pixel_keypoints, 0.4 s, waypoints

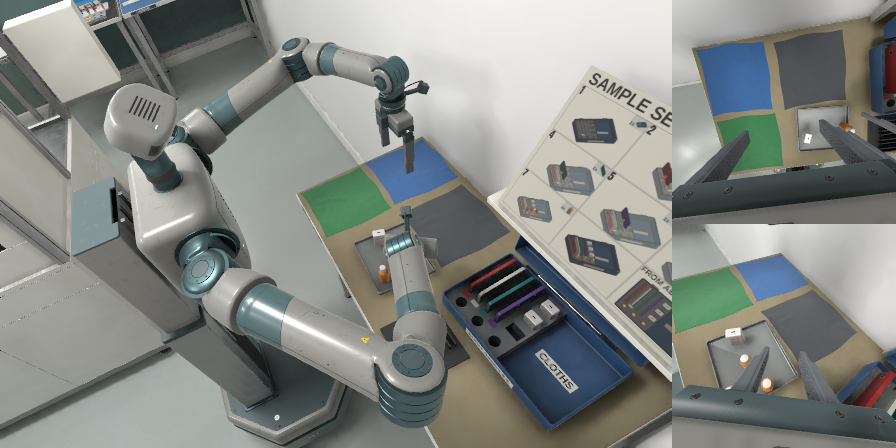R 230 50 1135, 31 -3 95, 95 10 -30, 54. L 177 -201 1176, 18 62 77, 40 67 -63, 128. Base. Camera 1078, -18 -62 -77

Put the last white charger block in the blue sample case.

R543499571530500562554494575 L557346500572418500547375500 B500500500
